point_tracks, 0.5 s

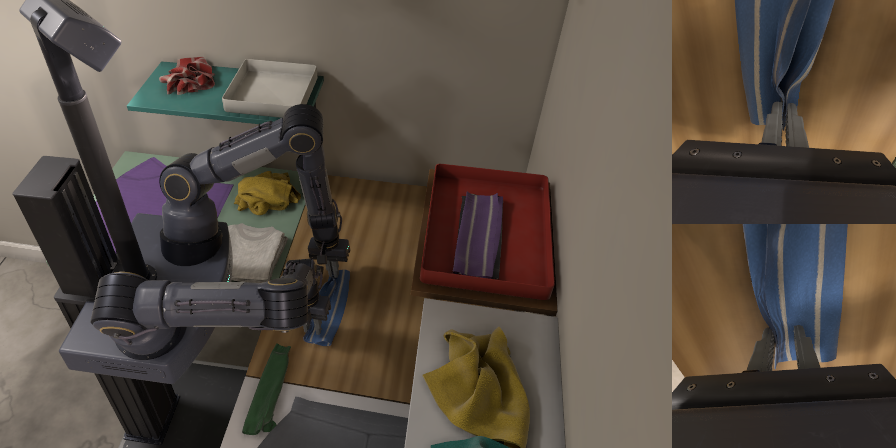R -64 284 1701, 10 73 68, 96 11 -27, 23. L -7 142 1833, 13 73 67, -97 -6 25, 4. Base. Camera 2154, -2 -71 -70
0: (305.7, 298.9, 1.620)
1: (304.3, 326.2, 1.706)
2: (319.1, 328.6, 1.695)
10: (326.9, 242.4, 1.752)
11: (328.7, 271.0, 1.836)
12: (336.6, 271.6, 1.830)
base: (0.000, 0.000, 0.000)

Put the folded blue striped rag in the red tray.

0: (306.0, 299.5, 1.620)
1: (305.9, 327.0, 1.707)
2: (319.6, 329.1, 1.695)
10: (327.0, 242.7, 1.753)
11: (328.6, 271.3, 1.837)
12: (336.8, 271.9, 1.830)
